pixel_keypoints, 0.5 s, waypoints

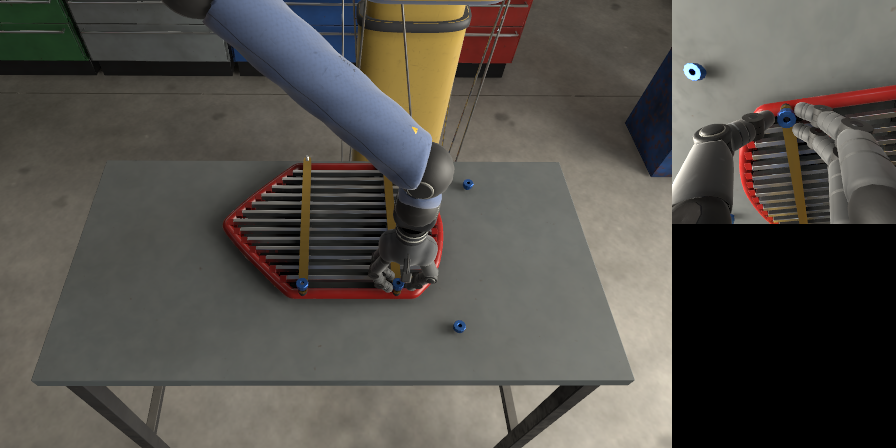R 137 122 1101, -1 59 81, -98 -17 11, 25, tips 0 -24 177, 15 23 178, -15 23 178. Base. Camera 1881, 1 -59 -81

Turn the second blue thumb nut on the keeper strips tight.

R570536501570571513555593488t500500500i500500500m500500500 B500500500
